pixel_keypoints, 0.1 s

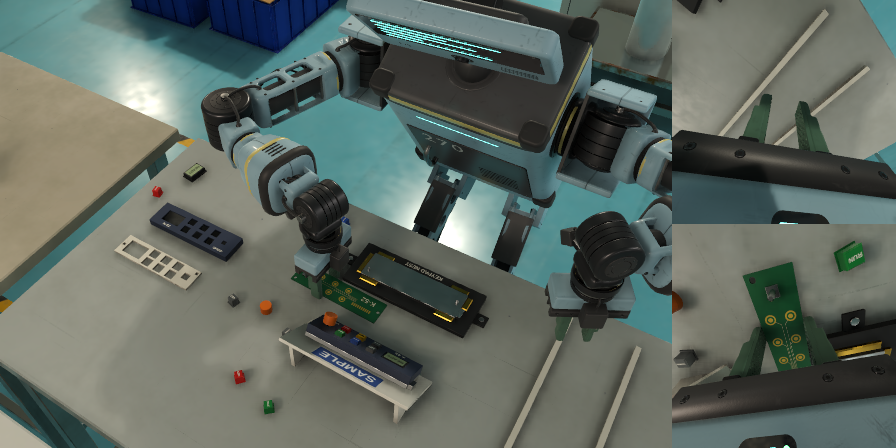R -20 108 1283, 3 66 75, 57 -63 53, 46. L 368 167 1060, 3 66 75, 100 2 -6, 30. Base. Camera 1042, -3 -66 -75

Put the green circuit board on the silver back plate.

R486521498480598500497568496
